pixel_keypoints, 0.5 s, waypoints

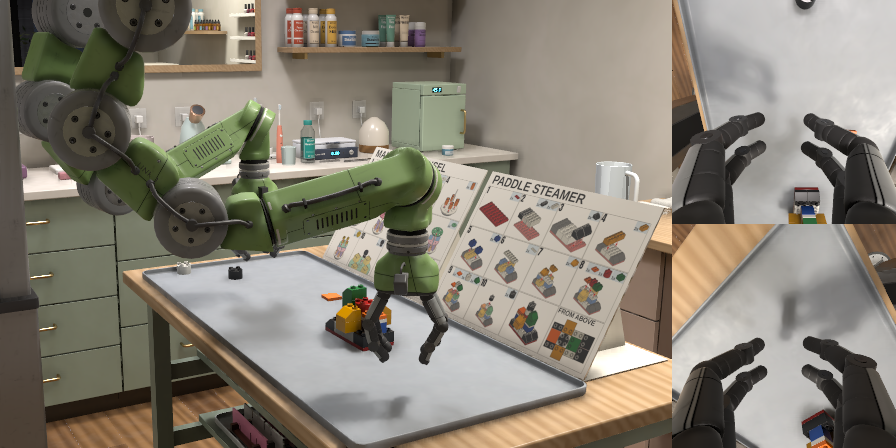R 102 184 1258, 0 98 21, -99 -4 16, 42, tips 18 -29 147, 18 29 146, -18 29 147, -18 -29 146. L -159 53 1712, 0 98 20, 87 -11 49, 43, tips 19 29 147, 18 -29 146, -18 -29 146, -18 29 146. Base. Camera 1348, 0 -98 -21

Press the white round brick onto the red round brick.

R569568500587687500548684500t500499500i500500500m500500500r500500500 L361458586377536585350541586i500500500m500500500r500500500 B500500500
